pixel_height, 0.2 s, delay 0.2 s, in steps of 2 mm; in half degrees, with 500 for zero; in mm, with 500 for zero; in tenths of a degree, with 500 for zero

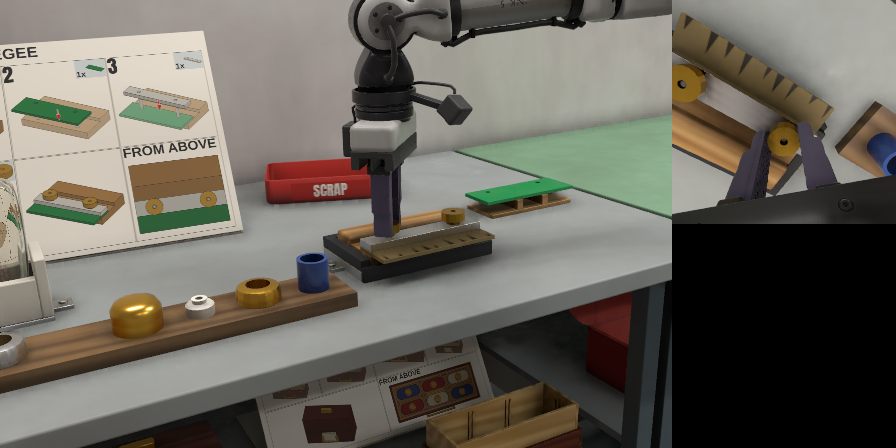R 46 267 824, 0 100 0, -32 0 -95, 26. Base. Camera 1128, -2 31 95, 100 5 0

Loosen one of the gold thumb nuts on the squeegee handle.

R386220430500511500511
